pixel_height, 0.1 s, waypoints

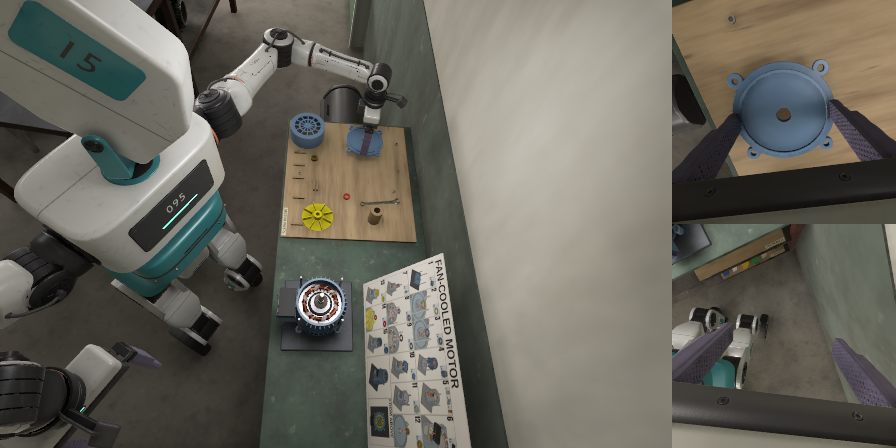R -285 661 7, 0 100 0, -52 0 -86, 128. L 193 941 842, 0 100 1, -13 1 -99, 115. Base. Camera 1019, 8 88 46, 100 -9 0

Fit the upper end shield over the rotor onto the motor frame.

R119402357500500500500 L363141088500507501489
